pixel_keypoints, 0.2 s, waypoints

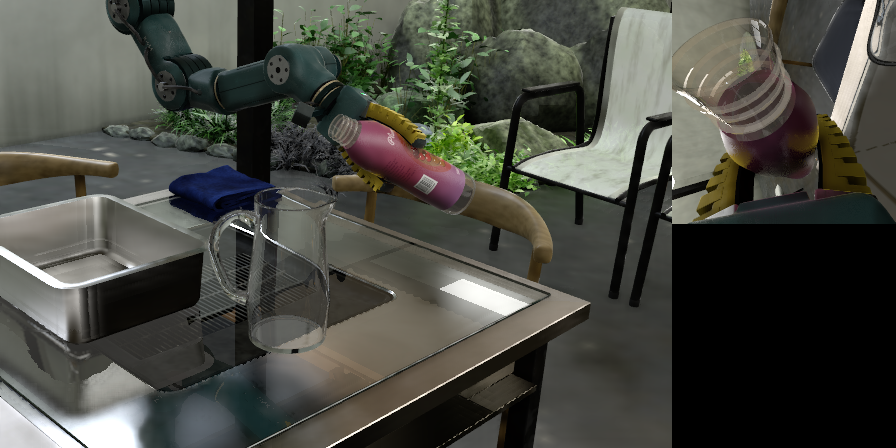R 92 -82 1245, 67 64 -38, -56 77 30, 61. Camera 605, 4 -94 -34

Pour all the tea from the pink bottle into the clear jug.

R507338499581379498550445500
